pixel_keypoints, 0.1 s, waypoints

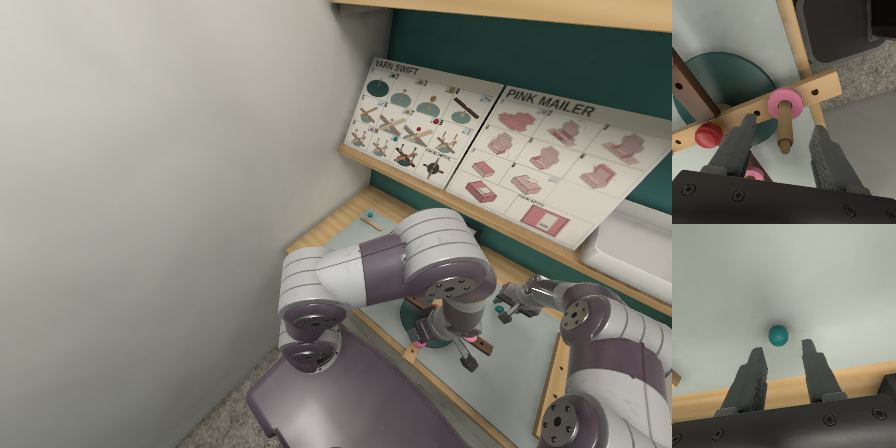R 571 272 757, 21 46 86, -73 -52 45, 38. L 246 308 637, -3 55 84, -96 22 -18, 57. Base. Camera 815, 0 -66 -75

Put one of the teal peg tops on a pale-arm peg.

R685609500676627500658609500 L589627510562647508586634509 B500500500
